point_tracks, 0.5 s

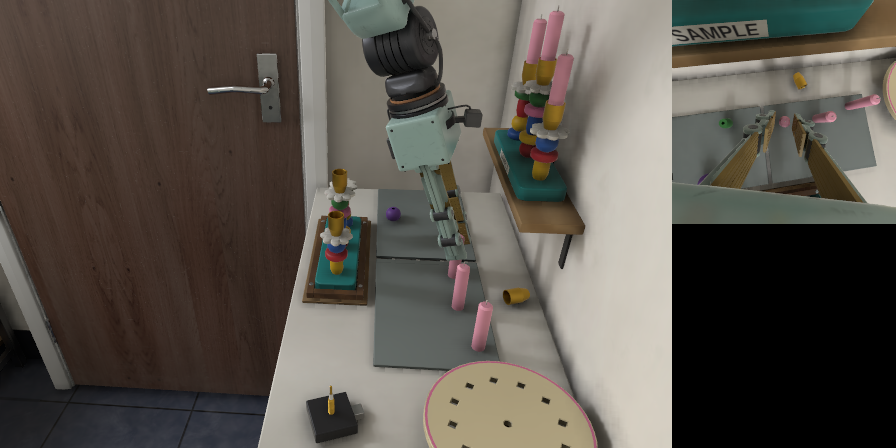R 204 26 905, 33 85 41, -34 51 -79, 35. Base. Camera 599, -1 -84 -54
0: (437.5, 175.8, 0.856)
1: (457.5, 229.8, 0.927)
2: (452.4, 247.2, 0.884)
base: (0.000, 0.000, 0.000)

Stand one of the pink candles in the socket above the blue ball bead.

0: (435.4, 172.3, 0.852)
1: (454.7, 230.1, 0.915)
2: (451.5, 240.4, 0.889)
base: (0.000, 0.000, -0.001)
